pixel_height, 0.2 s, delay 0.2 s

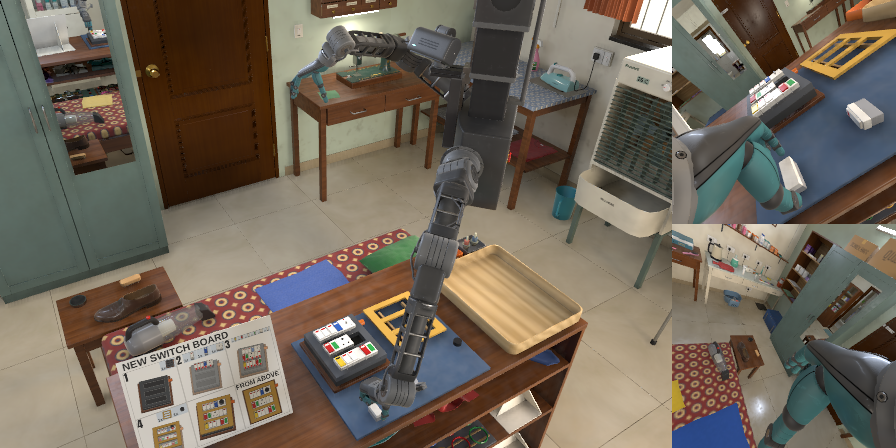R -86 728 1769, 0 100 0, -94 0 33, 96, tips 15 -12 123, 21 106 124, 4 106 125, -13 107 122. L 120 1329 972, 1 100 0, 51 -1 -86, 39, tips 15 -10 125, 15 -84 126, 6 -44 74, -10 -40 66. Base. Camera 1380, 0 58 82, 100 0 0

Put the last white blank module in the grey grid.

R309096652500500500500 L375407044500500500499t500500500i500500500m500500500r500500500 B500500500
